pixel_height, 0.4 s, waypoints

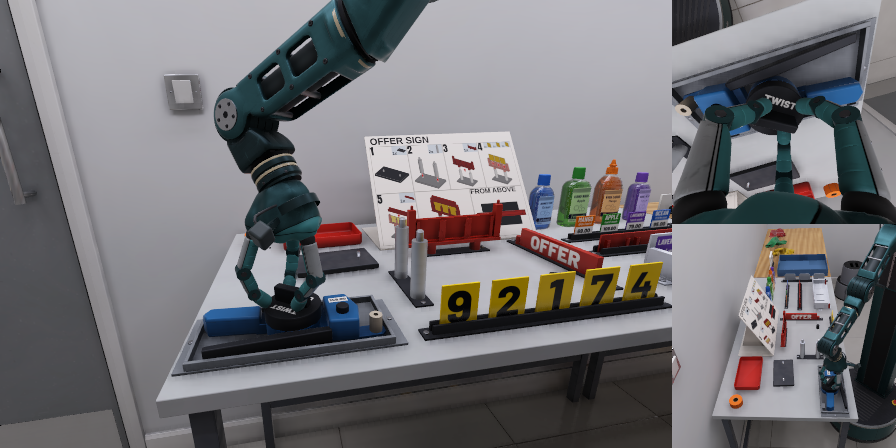R -81 213 401, -10 99 4, -80 -10 59, 34, tips 0 -25 153, 22 12 152, -23 13 153. Base. Camera 273, -1 27 96, 100 3 0

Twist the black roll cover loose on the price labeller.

R286296059504404492496t500500500i500500499m505497498 B500500499
